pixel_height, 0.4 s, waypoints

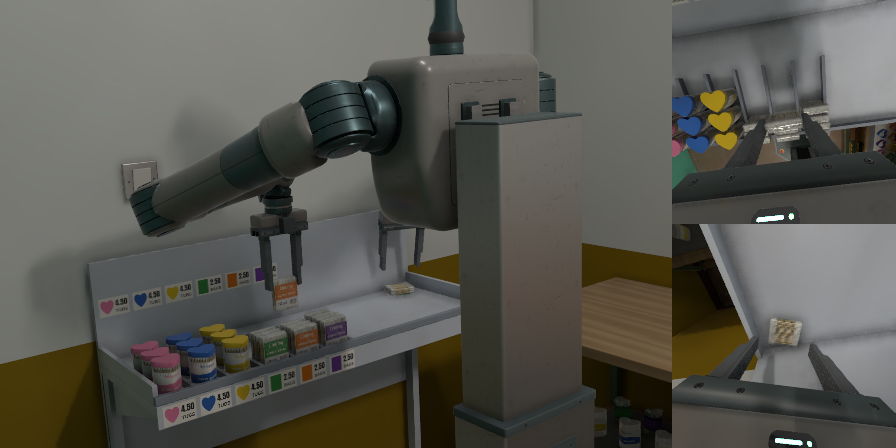R 155 539 2186, -7 97 25, -96 0 -28, 93. L -149 467 1767, 0 100 -1, 81 0 59, 66. Base. Camera 630, -1 19 98, 100 5 0

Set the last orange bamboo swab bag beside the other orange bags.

R399274053500499500499 L284301115503500502498 B500500500
